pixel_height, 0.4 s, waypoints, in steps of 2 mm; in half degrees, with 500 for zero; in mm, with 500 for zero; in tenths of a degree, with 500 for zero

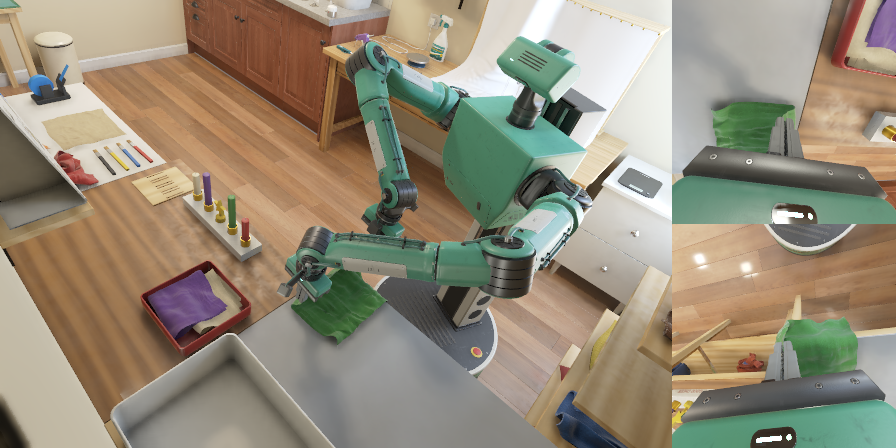R 220 835 837, -16 99 4, 69 15 -71, 2. L 34 834 636, -7 99 13, -69 -15 71, 2. Base. Camera 1727, 10 67 74, 99 -14 0

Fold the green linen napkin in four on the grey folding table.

R380256438510500510498 L314310438511500510498 B500500500
